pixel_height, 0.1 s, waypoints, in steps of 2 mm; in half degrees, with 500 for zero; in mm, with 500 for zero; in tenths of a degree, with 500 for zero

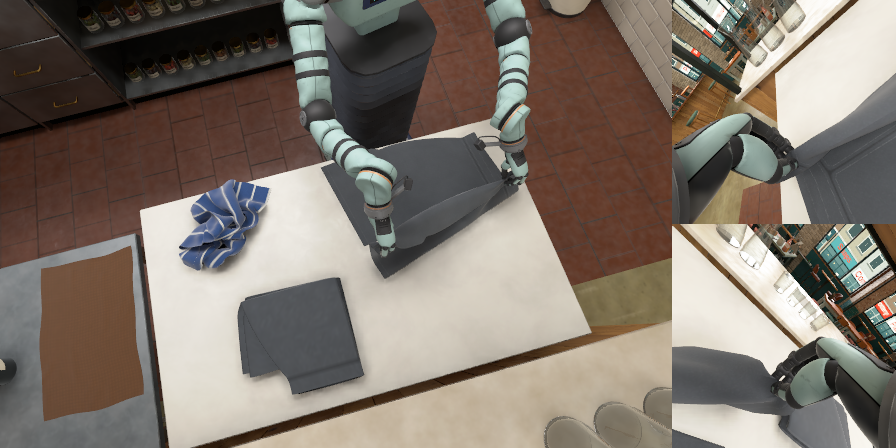R 87 931 223, 1 100 -6, 15 -6 -99, 0, tips 12 36 102, 19 47 105, 3 49 105. L 436 1001 424, 0 100 0, -60 0 80, 0, tips 13 -35 103, 19 -48 105, 4 -47 105. Base. Camera 1943, -4 96 28, 100 4 0

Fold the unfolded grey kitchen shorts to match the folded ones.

R384247502501501500500t505526486i497482491m501489495 L505181468501499500500t504474485i498519490m500509496 B485509493
